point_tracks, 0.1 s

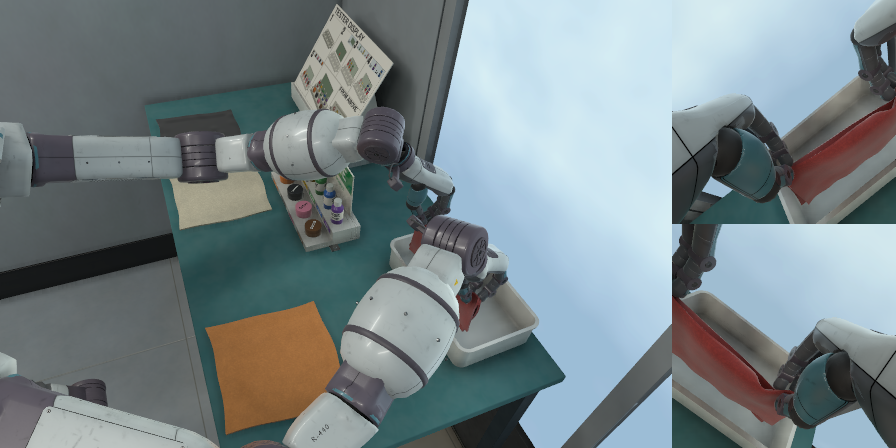R 269 139 1008, -4 71 70, 87 -33 38, 5, tips 19 49 152, 31 72 155, 6 77 153. L 196 -11 1118, -3 71 71, -97 13 -18, 0, tips 23 -55 150, 29 -72 154, 6 -67 154. Base. Camera 968, 4 -71 -70
0: (483.6, 252.1, 0.924)
1: (464.2, 294.5, 1.004)
2: (473.7, 289.8, 1.013)
3: (0.019, 0.049, 0.152)
4: (0.031, 0.072, 0.155)
5: (0.006, 0.077, 0.153)
10: (432.4, 176.2, 1.033)
11: (419.0, 218.5, 1.116)
12: (427.5, 217.3, 1.119)
13: (0.023, -0.055, 0.150)
14: (0.029, -0.072, 0.154)
15: (0.006, -0.067, 0.154)
base: (0.000, 0.000, 0.000)

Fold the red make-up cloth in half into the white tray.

0: (480.9, 256.9, 0.932)
1: (462.8, 298.2, 1.012)
2: (470.3, 294.4, 1.020)
3: (0.024, 0.074, 0.142)
4: (0.029, 0.054, 0.147)
5: (0.006, 0.072, 0.151)
10: (430.1, 181.5, 1.043)
11: (417.1, 223.1, 1.125)
12: (425.5, 221.9, 1.129)
13: (0.025, -0.073, 0.142)
14: (0.029, -0.056, 0.147)
15: (0.006, -0.058, 0.149)
